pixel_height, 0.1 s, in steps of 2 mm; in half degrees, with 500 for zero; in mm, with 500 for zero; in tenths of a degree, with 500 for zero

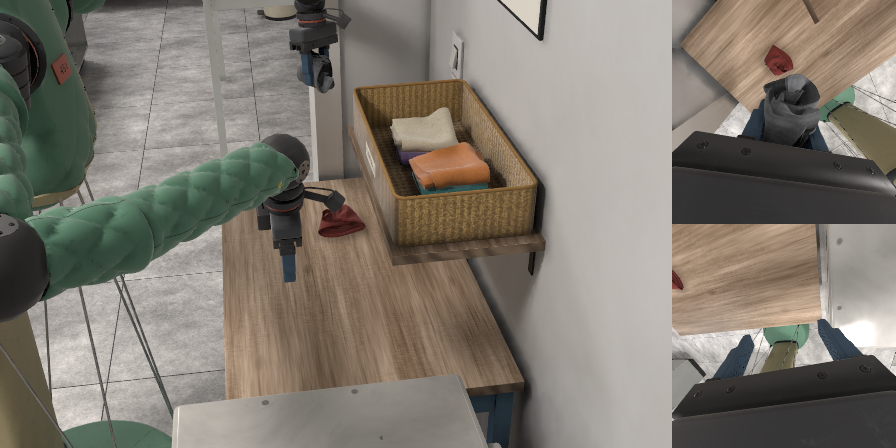R -110 779 1193, -3 97 25, 12 25 -96, 90. L -67 705 1823, 4 99 -12, -69 -6 -72, 41. Base. Camera 1871, -2 52 86, 100 3 0

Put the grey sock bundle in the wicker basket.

R286253546 L318067599498485501499 B500500500
